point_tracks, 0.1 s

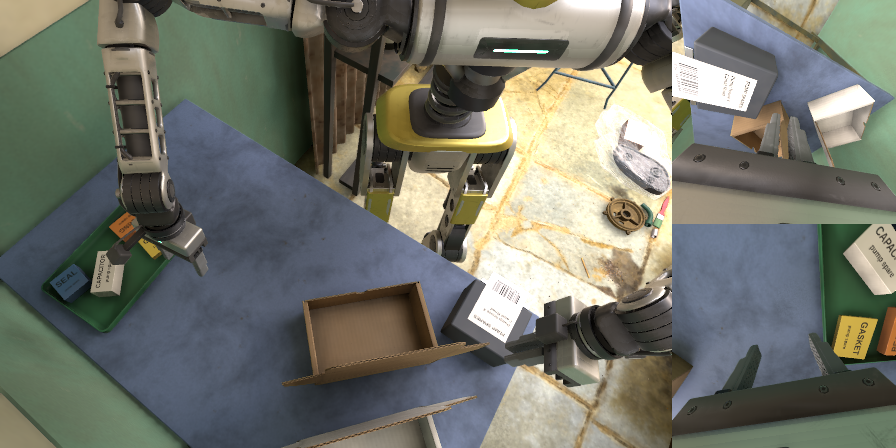R -288 70 752, -6 56 82, -90 -39 21, 67. L 287 207 631, -45 45 77, -32 72 -61, 12. Base. Camera 802, 3 -44 -90
0: (165.3, 224.5, 0.653)
1: (203.0, 269.3, 0.743)
2: (165.6, 250.5, 0.761)
10: (584.3, 335.3, 0.539)
11: (513.4, 362.0, 0.621)
12: (514.3, 343.3, 0.641)
base: (0.000, 0.000, 0.000)

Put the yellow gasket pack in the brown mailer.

0: (141.6, 212.8, 0.666)
1: (180.4, 257.4, 0.758)
2: (148.6, 233.7, 0.780)
10: (582.9, 341.1, 0.546)
11: (508.5, 367.2, 0.621)
12: (505.8, 346.9, 0.640)
